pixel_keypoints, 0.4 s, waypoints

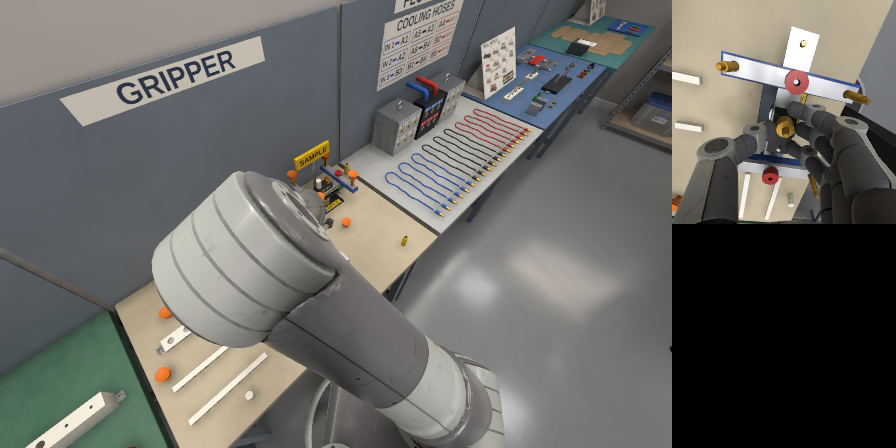R -63 143 811, 4 62 79, 81 44 -39, 25, tips 0 -23 175, 30 13 176, 0 25 179, -30 14 175. Base. Camera 1726, 0 -59 -80

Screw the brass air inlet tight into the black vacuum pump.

R473537486469570479487565504t500492500i500514502m500504499r500514502 B500500500
